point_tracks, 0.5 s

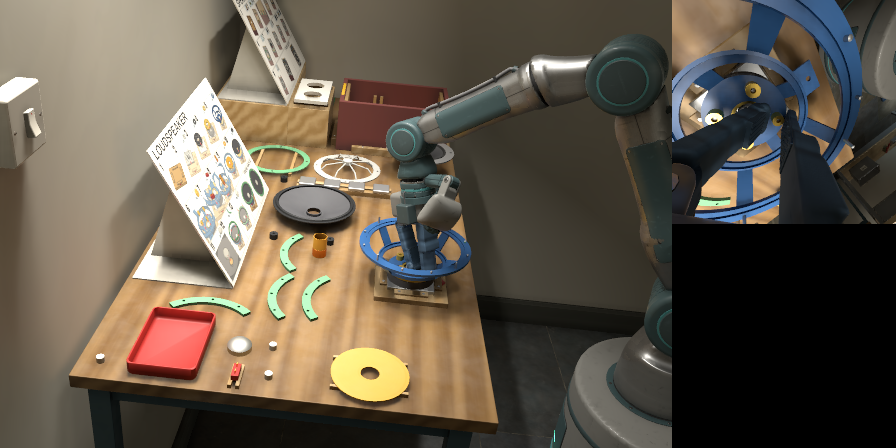R 172 86 1327, 14 97 22, 58 10 -81, 19. Base. Camera 762, 8 -87 -49
0: (419.2, 206.9, 1.300)
1: (419.3, 267.1, 1.342)
2: (433.3, 270.3, 1.311)
base: (0.000, 0.000, 0.000)

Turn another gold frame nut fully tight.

0: (419.4, 208.2, 1.303)
1: (419.8, 268.6, 1.343)
2: (432.9, 271.5, 1.313)
